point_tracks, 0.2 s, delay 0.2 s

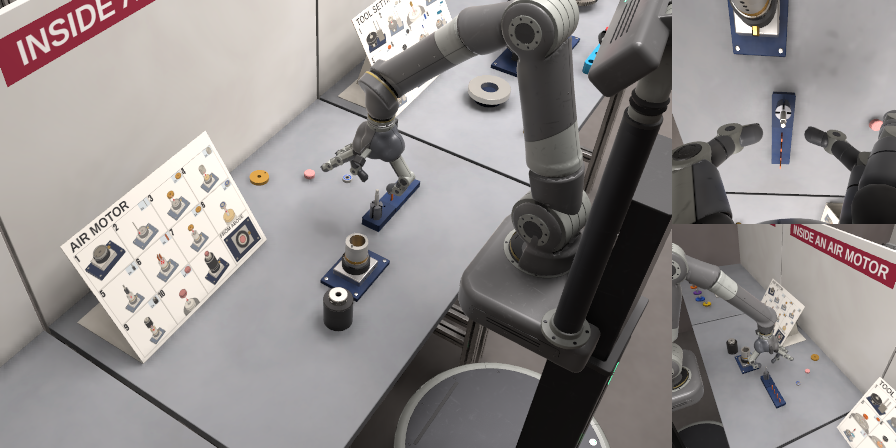R 96 -92 1760, -1 70 71, -83 -41 39, 52, tips 0 -39 161, 30 125 157, 0 36 163, -30 124 157. Base. Camera 1311, 1 -70 -71
0: (378.7, 143.0, 1.675)
1: (389.4, 189.2, 1.746)
2: (363.2, 177.3, 1.774)
3: (0.000, -0.039, 0.161)
4: (0.030, 0.125, 0.157)
5: (0.000, 0.036, 0.163)
6: (-0.030, 0.124, 0.157)
base: (0.000, 0.000, 0.000)

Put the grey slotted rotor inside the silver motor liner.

0: (378.4, 146.5, 1.682)
1: (384.9, 190.5, 1.758)
2: (367.2, 182.4, 1.777)
3: (0.000, -0.027, 0.158)
4: (0.030, 0.124, 0.157)
5: (0.000, 0.024, 0.160)
